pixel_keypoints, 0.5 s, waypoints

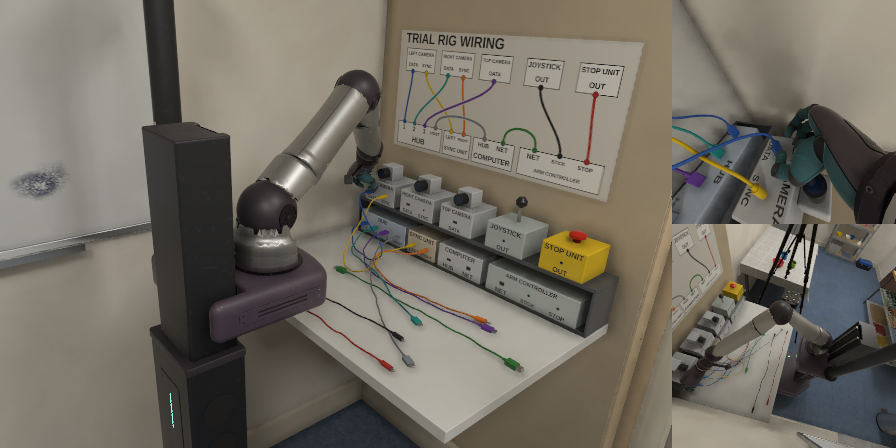R 103 -115 1707, 44 59 67, -67 -28 69, 12, tips 18 28 106, 17 66 108, 7 44 72, -10 41 63, -22 40 56. Base. Camera 683, 4 -93 -36

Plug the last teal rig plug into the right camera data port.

R511412450536456437529450446t500498500i500503499m500500501r500499502l501500503 B500500500
